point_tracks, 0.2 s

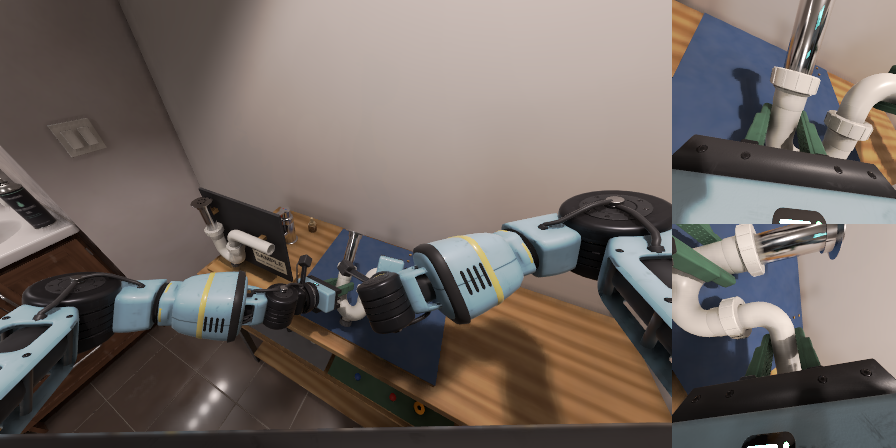R 123 127 546, 23 4 97, 22 -98 -1, 31. L 22 169 629, 68 -2 73, 73 17 -67, 35. Base. Camera 1447, 0 -77 -64
0: (384.8, 286.6, 0.429)
1: (383.1, 285.2, 0.546)
2: (387.6, 264.9, 0.546)
10: (310.2, 294.1, 0.541)
11: (350.3, 286.6, 0.611)
12: (335.6, 279.9, 0.648)
base: (0.000, 0.000, 0.000)

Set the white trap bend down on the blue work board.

0: (385.6, 283.8, 0.429)
1: (384.9, 276.8, 0.546)
2: (386.8, 268.7, 0.545)
10: (310.2, 294.0, 0.541)
11: (348.8, 285.8, 0.614)
12: (336.9, 280.3, 0.644)
